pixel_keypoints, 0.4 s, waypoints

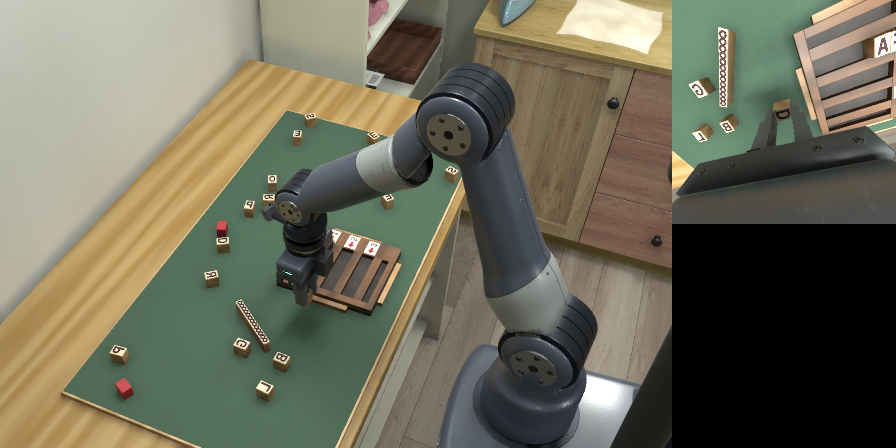R -52 118 1309, -1 71 70, 46 -62 63, 23. Base. Camera 1079, 1 -72 -70

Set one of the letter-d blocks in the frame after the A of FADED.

R473488522466565527481556513 B500500500
